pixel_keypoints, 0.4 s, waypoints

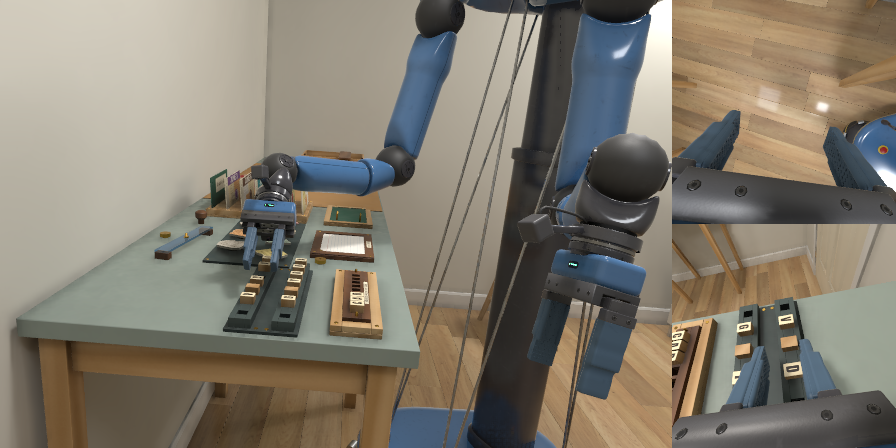R -130 64 846, -6 76 -64, -100 -7 1, 36. L 247 154 528, -29 96 1, -6 -3 100, 94. Base. Camera 348, 7 -97 -25

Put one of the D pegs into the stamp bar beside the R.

R432476501437554501406551501 L759552500 B500500500
